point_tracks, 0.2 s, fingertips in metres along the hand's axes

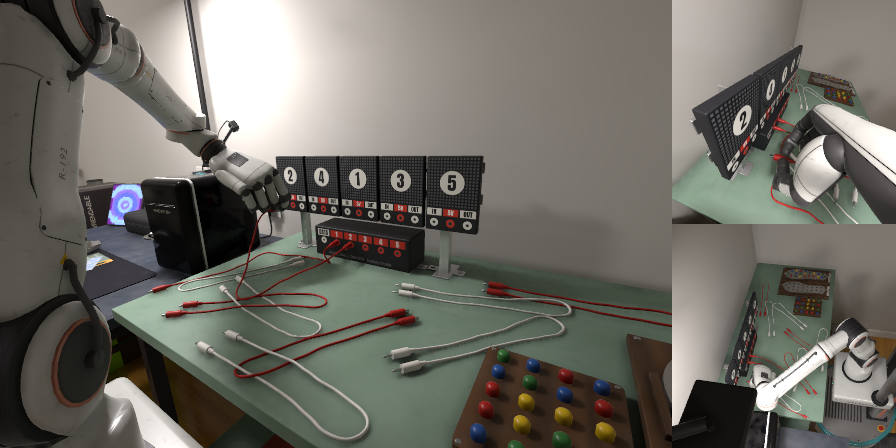R -156 -31 838, 30 77 56, 81 10 -58, 0, tips 24 53 155, 26 78 157, 9 64 88, -15 61 79, -31 60 72. Base. Camera 1097, -6 -96 -28
0: (254.5, 171.1, 0.770)
1: (272.3, 210.6, 0.843)
2: (277.7, 211.2, 0.832)
3 thumb: (0.024, 0.053, 0.155)
4 index: (0.026, 0.078, 0.157)
5 middle: (0.009, 0.064, 0.088)
6 ring: (-0.015, 0.061, 0.079)
7 little: (-0.031, 0.060, 0.072)
base: (0.000, 0.000, 0.000)

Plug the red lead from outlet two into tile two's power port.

0: (260.1, 171.1, 0.793)
1: (276.3, 209.8, 0.866)
2: (281.5, 210.6, 0.854)
3 thumb: (0.026, 0.069, 0.147)
4 index: (0.029, 0.062, 0.148)
6 ring: (-0.015, 0.062, 0.079)
7 little: (-0.030, 0.059, 0.073)
